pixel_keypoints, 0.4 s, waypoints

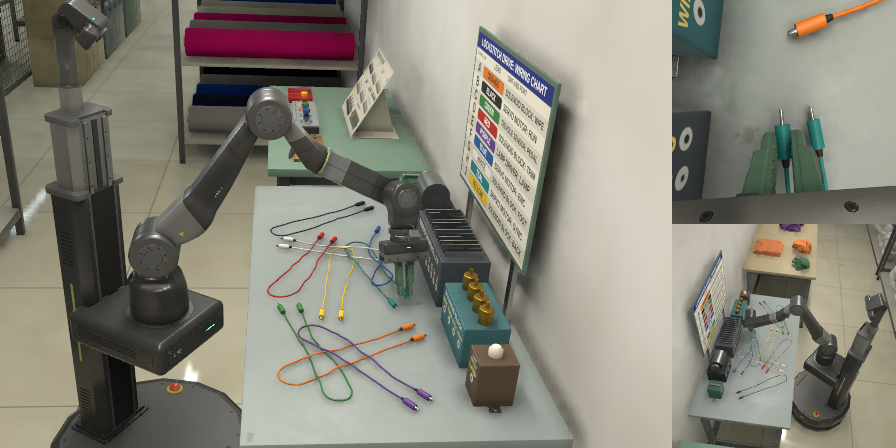R 165 158 1729, 4 99 15, -96 8 -27, 11. Base. Camera 921, 5 -90 -43

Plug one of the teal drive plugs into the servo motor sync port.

R554475522562544524556547523 B500500500
